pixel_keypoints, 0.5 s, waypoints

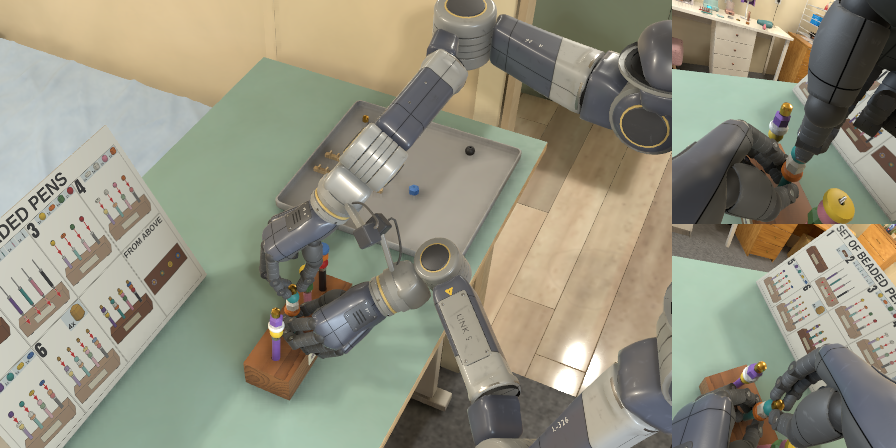R -60 87 1278, 0 71 70, -98 13 -12, 5, tips 15 37 124, 24 58 125, 6 56 125, -10 41 61, -22 40 56. L -62 137 1328, -69 11 72, 54 -59 60, 4, tips 15 -39 124, 21 -56 125, 4 -60 125, -12 -53 122, -27 -55 109. Base. Camera 1111, 0 -72 -70

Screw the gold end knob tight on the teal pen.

R453500500460597494451585505t500503499i499498499m500498499r500500500l500500500 L514635500461632499453645501t501484494i499509497m500507497r500500500l499500500 B500500500
